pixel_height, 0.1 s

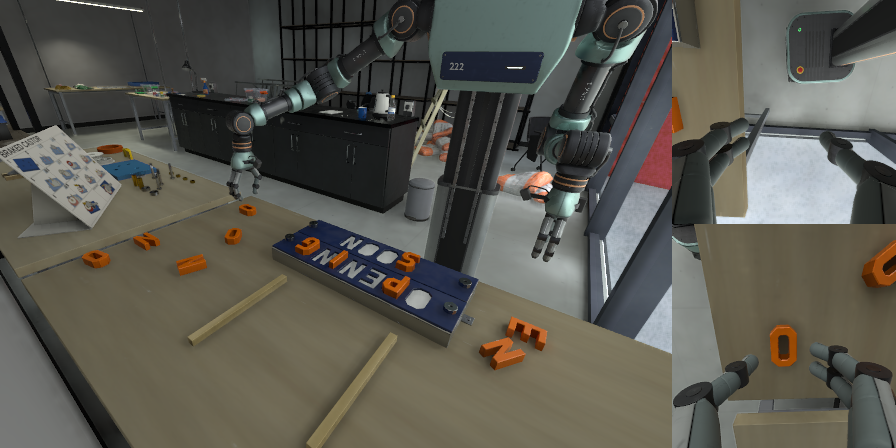R -300 401 982, -1 100 -2, -56 -3 -83, 55, tips 0 -37 145, 12 36 146, -12 36 146. L 513 373 625, 0 100 0, 59 0 81, 77, tips 0 48 145, 12 -46 147, -12 -46 146. Base. Camera 479, 1 46 89, 100 -3 0

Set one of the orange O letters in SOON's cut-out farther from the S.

R246194071501500501501t500500500i500500500m500500500 L543244106500500500501t500501500i500499500m500500500 B500500500
